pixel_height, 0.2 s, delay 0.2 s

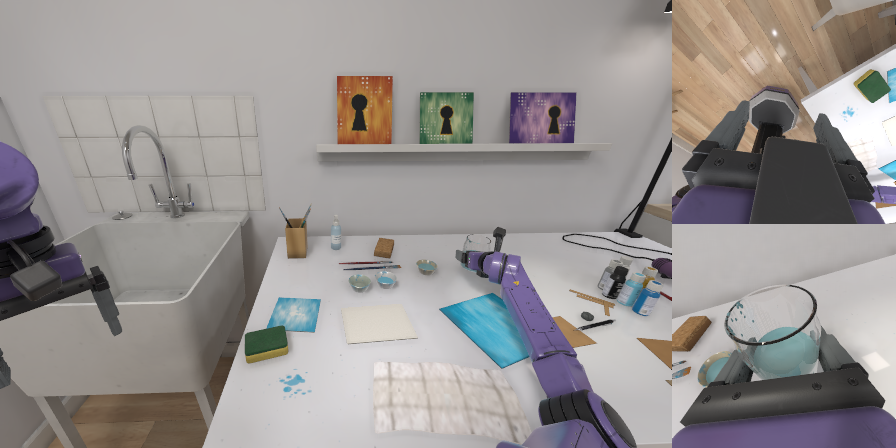R 443 451 770, 11 35 93, 99 1 -13, 78. L -345 279 254, 0 100 0, 68 0 73, 94. Camera 534, 0 40 92, 100 0 0

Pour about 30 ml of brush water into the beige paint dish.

done
